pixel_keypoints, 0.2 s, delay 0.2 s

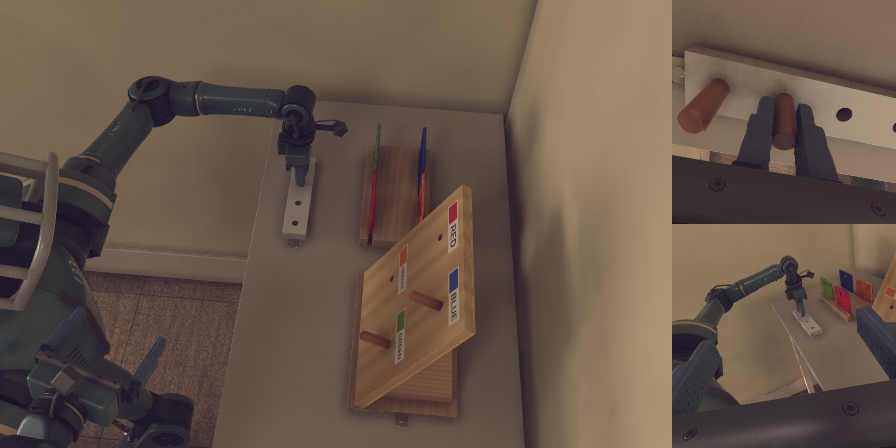R -292 145 1063, 33 -64 69, 94 32 -16, 110. L -76 -105 1723, -1 61 79, -9 79 -61, 17. Base. Camera 1342, 2 -62 -79

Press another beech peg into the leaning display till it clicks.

R232766500 L463363495463427498465416492 B500500500
